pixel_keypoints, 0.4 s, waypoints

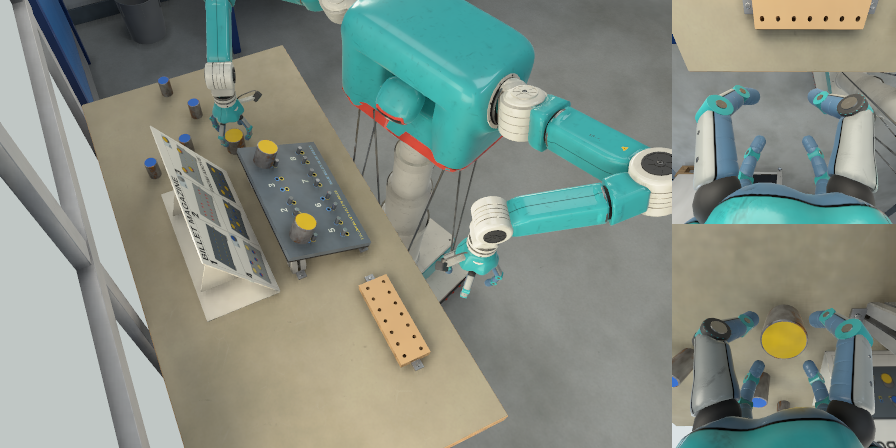R -296 -263 1637, 0 54 84, -35 79 -51, 73, tips 0 -44 124, 43 0 123, 0 43 123, -44 0 124. L 285 111 1222, 0 55 84, -94 -29 19, 70, tips 0 42 123, 42 0 123, 0 -42 123, -42 0 123. Base. Camera 1303, 0 -54 -84

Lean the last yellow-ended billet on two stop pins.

R392327513403358509393383517t500512500i488500500m500488500r512500500 L643533500611567499649584500t500500500i500500500m500500500r500500500 B500500500
